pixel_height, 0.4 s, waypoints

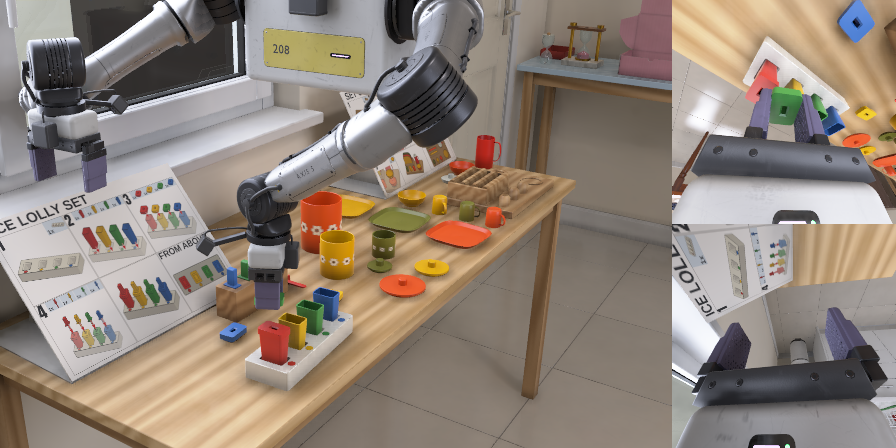R -405 412 1185, 0 100 0, 88 0 -48, 94. L -100 612 1179, -1 100 0, 6 0 100, 30. Base. Camera 747, 1 38 93, 100 -1 0

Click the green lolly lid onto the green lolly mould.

R069175335500500500500 L300284130500545500488 B500500500
